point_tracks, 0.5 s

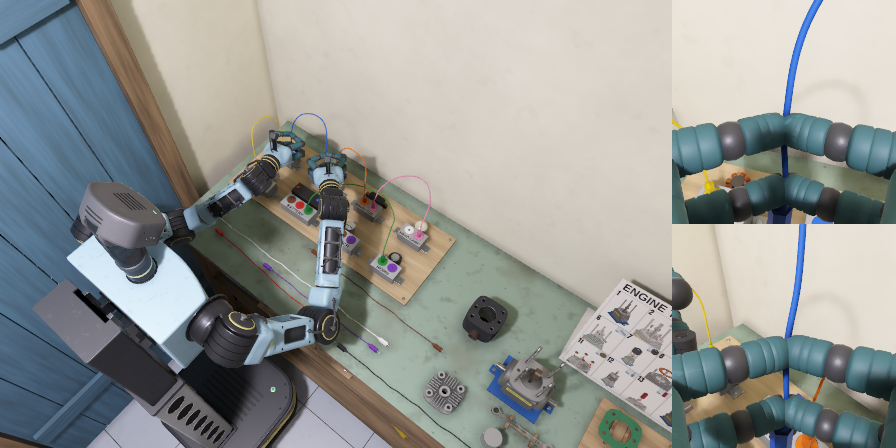R -31 -199 1484, -10 -71 69, 99 -11 3, 0, tips 19 -3 108, 19 7 109, -19 5 110, -19 -4 110. L -129 -265 1526, 40 -66 64, 91 33 -24, 0, tips 19 5 108, 19 -5 108, -19 -5 108, -19 5 108. Base. Camera 1408, -3 -53 -85
0: (328.3, 182.2, 1.401)
1: (321.2, 155.7, 1.484)
2: (328.0, 155.0, 1.485)
3: (0.019, -0.003, 0.108)
4: (0.019, 0.007, 0.109)
5: (-0.019, 0.005, 0.110)
6: (-0.019, -0.004, 0.110)
10: (273.1, 158.4, 1.450)
11: (295.1, 136.4, 1.524)
12: (289.2, 134.5, 1.528)
13: (0.019, 0.005, 0.108)
14: (0.019, -0.005, 0.108)
15: (-0.019, -0.005, 0.108)
16: (-0.019, 0.005, 0.108)
base: (0.000, 0.000, 0.000)

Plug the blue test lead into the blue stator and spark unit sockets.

0: (314.0, 171.9, 1.502)
1: (314.8, 146.8, 1.585)
2: (321.1, 147.0, 1.584)
3: (0.019, 0.014, 0.090)
4: (0.019, -0.019, 0.078)
5: (-0.019, -0.020, 0.077)
6: (-0.019, 0.020, 0.076)
10: (269.9, 149.1, 1.549)
11: (291.3, 129.6, 1.624)
12: (285.9, 128.2, 1.630)
13: (0.019, -0.011, 0.090)
14: (0.019, 0.018, 0.079)
15: (-0.019, 0.018, 0.079)
16: (-0.019, -0.018, 0.079)
